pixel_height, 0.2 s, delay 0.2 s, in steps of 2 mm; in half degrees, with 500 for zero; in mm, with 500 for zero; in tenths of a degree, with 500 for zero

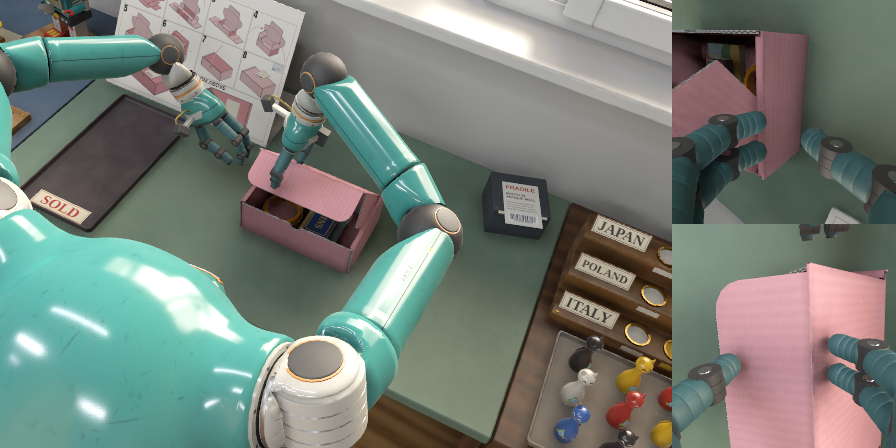R 16 914 876, -19 98 9, 42 0 91, 60, tips 0 -39 145, 12 38 146, -12 38 147. L -86 985 965, 55 80 -23, -72 60 35, 24, tips 0 21 146, 12 -20 147, -12 -20 146. Base. Camera 1861, 9 77 63, 99 -11 0

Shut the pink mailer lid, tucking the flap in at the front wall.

R285167473500500500500t500500500i500500500m500499500 L234154438496501500499i500501500m500500500
